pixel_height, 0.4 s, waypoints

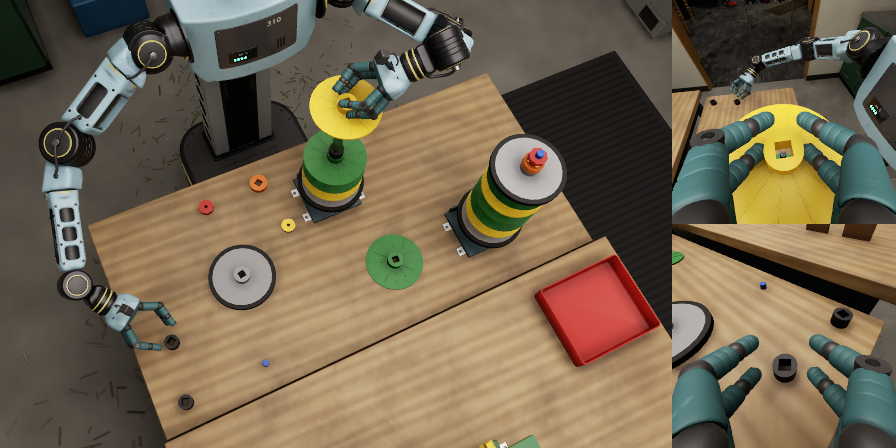R -280 1521 309, 79 50 -36, -42 0 -91, 46, tips 19 -31 131, 19 31 131, -19 32 131, -19 -31 131. L 110 1115 703, -83 50 -23, -27 0 96, 19, tips 19 19 129, 19 -16 129, -19 -26 131, -19 26 131. Base. Camera 1589, 8 93 36, 100 -8 0

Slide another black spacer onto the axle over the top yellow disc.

R171341037500499500498t500503500i500497500m500497500r500503500 L340110433500500500501t500500500i500500500m500509498r500491498 B500500500
